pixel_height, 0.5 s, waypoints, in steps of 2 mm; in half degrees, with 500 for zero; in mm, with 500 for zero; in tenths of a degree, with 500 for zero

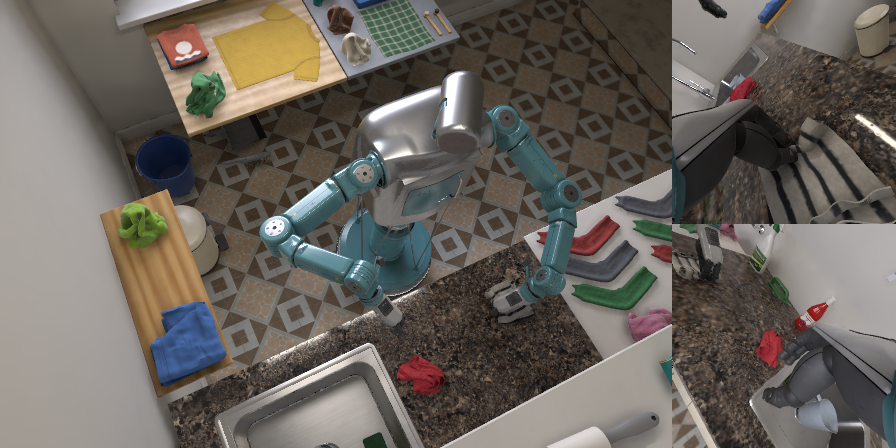R 185 1436 333, 0 100 0, 72 0 -69, 51, tips 15 14 124, 21 80 126, 4 80 125. L 571 1610 412, 2 100 0, 90 -2 44, 0, tips 14 -35 125, 21 -49 125, 4 -49 126. Base. Camera 2539, 3 92 40, 100 -3 0

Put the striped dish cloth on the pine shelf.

R385318551500500500501t500500500i500500500m500500500 L525288535486456517500t508451470i496532480m502518488 B500500500
